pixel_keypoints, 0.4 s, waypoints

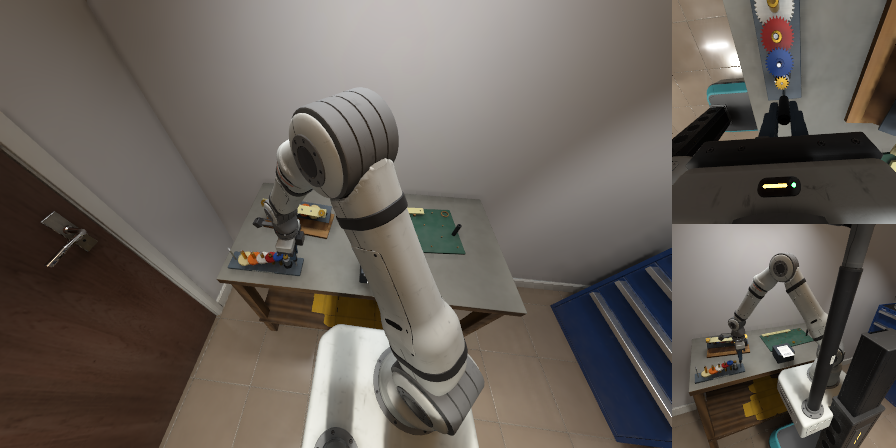R -144 101 759, 0 64 77, 12 -77 63, 15. Base. Head 8 51. Camera 746, 0 -63 -77

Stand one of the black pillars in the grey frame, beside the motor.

R453522544458555545459547532 B500500500 E500500
